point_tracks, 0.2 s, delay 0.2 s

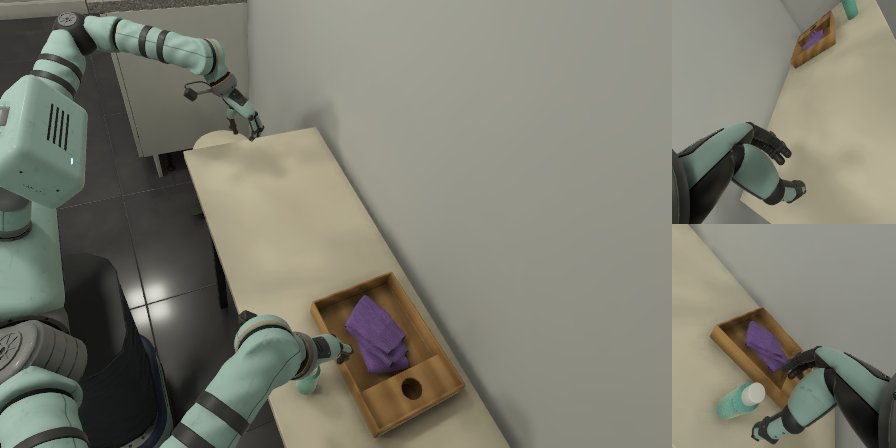R -33 235 750, -14 62 77, 88 -27 38, 69, tips 13 -1 104, 18 80 105, 3 80 105. L -232 -228 1127, -13 62 78, -94 -32 10, 32, tips 12 -17 104, 18 -61 105, 3 -62 105. Base. Camera 1690, 14 -61 -78
0: (324.4, 332.7, 0.658)
1: (291.2, 373.9, 0.734)
2: (338.9, 353.1, 0.767)
3: (0.013, -0.001, 0.104)
4: (0.018, 0.080, 0.105)
5: (0.003, 0.080, 0.105)
10: (241.5, 92.4, 1.034)
11: (233.4, 129.5, 1.129)
12: (252.5, 135.7, 1.124)
13: (0.012, -0.017, 0.104)
14: (0.018, -0.061, 0.105)
15: (0.003, -0.062, 0.105)
base: (0.000, 0.000, 0.000)

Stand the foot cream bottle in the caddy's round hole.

0: (323.0, 333.5, 0.662)
1: (291.7, 373.6, 0.739)
2: (335.4, 354.7, 0.770)
3: (0.013, 0.004, 0.104)
4: (0.018, 0.073, 0.105)
5: (0.003, 0.075, 0.105)
10: (241.5, 92.4, 1.034)
11: (233.5, 129.5, 1.130)
12: (252.5, 135.7, 1.125)
13: (0.013, -0.017, 0.104)
